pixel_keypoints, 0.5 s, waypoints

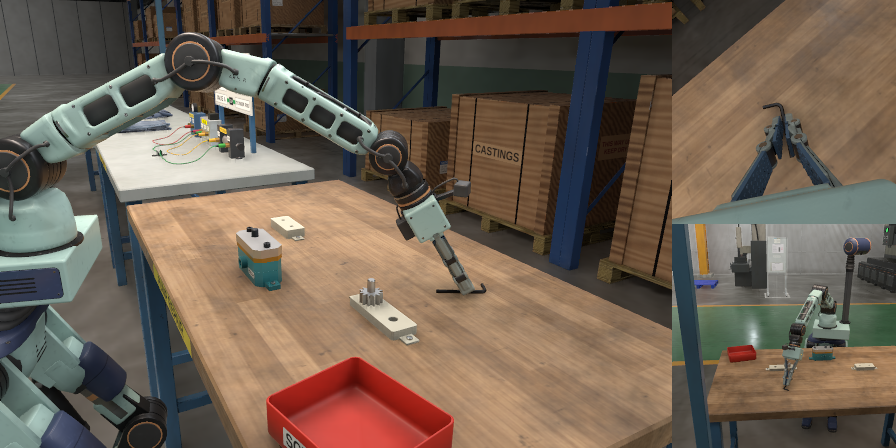R 235 107 974, 51 82 26, -2 31 -95, 6. Base. Camera 431, 0 -95 -31

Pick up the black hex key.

R595505498624581495627587501 B500500500
